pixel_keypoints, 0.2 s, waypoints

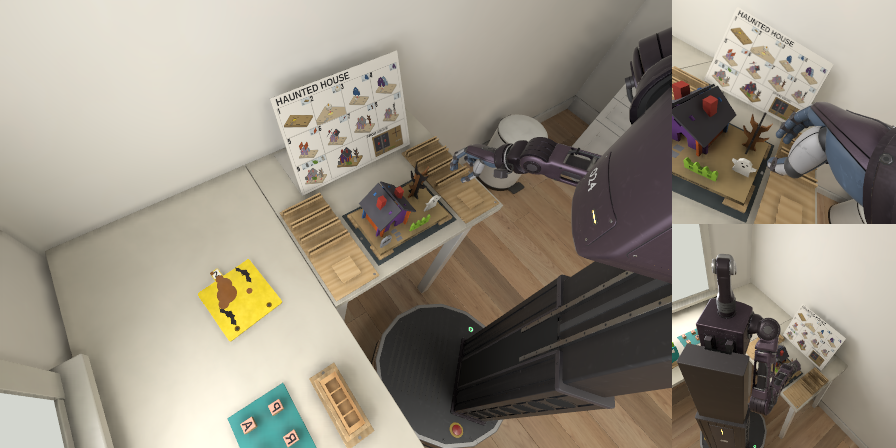R 323 -134 947, -32 50 80, -47 -82 32, 27, tips 12 19 104, 20 59 105, 5 59 105, -8 34 55, -18 32 50. Base. Camera 921, 3 -51 -86

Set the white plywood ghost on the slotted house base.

done
